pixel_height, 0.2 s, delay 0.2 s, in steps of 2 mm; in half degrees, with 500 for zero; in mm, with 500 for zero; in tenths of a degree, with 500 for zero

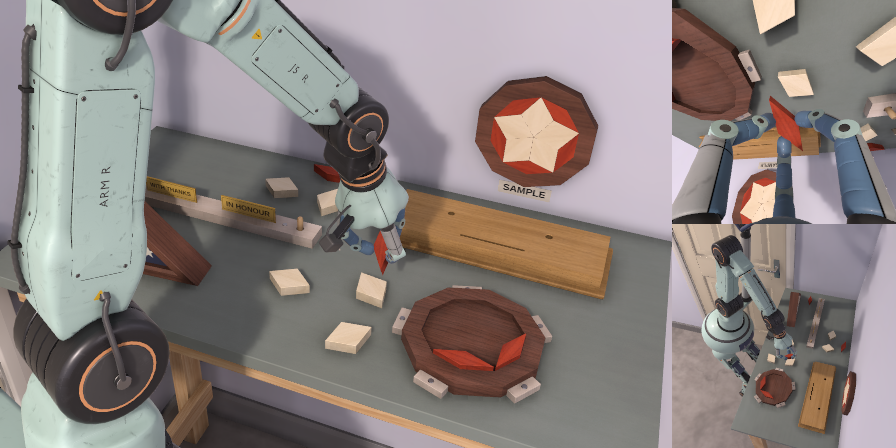R 75 640 819, 23 94 25, -41 -14 90, 26, tips 0 -19 146, 20 12 146, -18 11 145. Base. Camera 1621, 1 59 80, 100 -1 0

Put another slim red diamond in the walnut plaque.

R421283482475494520485t500504498i492495496m505500498 B500500500
